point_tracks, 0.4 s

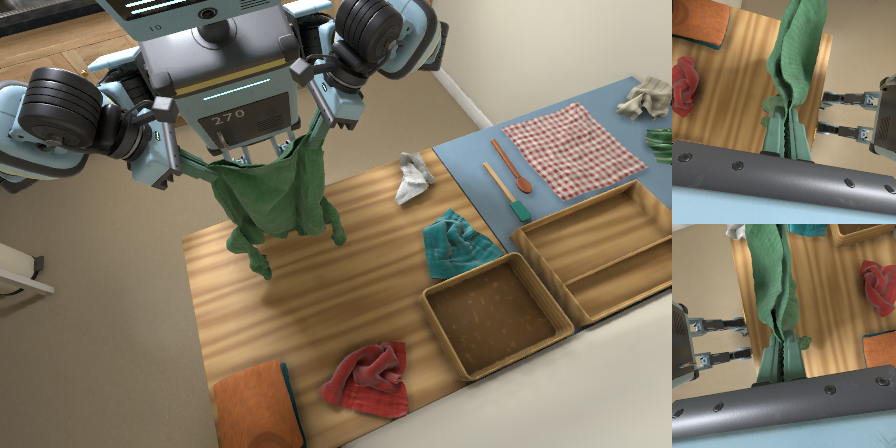R -223 -90 555, 51 23 83, 36 82 -45, 3. L -43 -154 582, -42 57 70, -37 -82 44, 3. Base. Camera 1704, -5 -47 -88
0: (137.3, 141.1, 0.456)
1: (206.4, 166.8, 0.561)
2: (208.8, 176.6, 0.550)
10: (339.9, 81.1, 0.497)
11: (309.6, 134.8, 0.587)
12: (313.8, 143.6, 0.576)
base: (0.000, 0.000, 0.000)

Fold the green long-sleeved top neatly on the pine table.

0: (137.2, 141.1, 0.456)
1: (206.3, 166.2, 0.561)
2: (208.9, 177.1, 0.550)
10: (340.0, 81.0, 0.497)
11: (309.3, 134.2, 0.587)
12: (314.0, 143.9, 0.576)
